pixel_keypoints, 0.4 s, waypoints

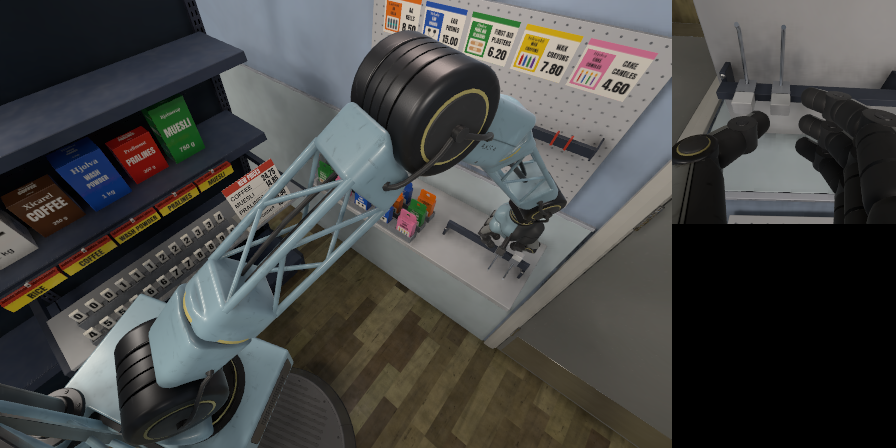R 487 46 896, 26 38 89, -74 -51 43, 30, tips 0 -27 176, 30 25 178, 0 26 178, -30 25 178. Base. Camera 835, -4 -62 -78

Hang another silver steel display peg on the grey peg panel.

R673504526673534522654517525t500500500i500500500m500500500r500500500 B500500500
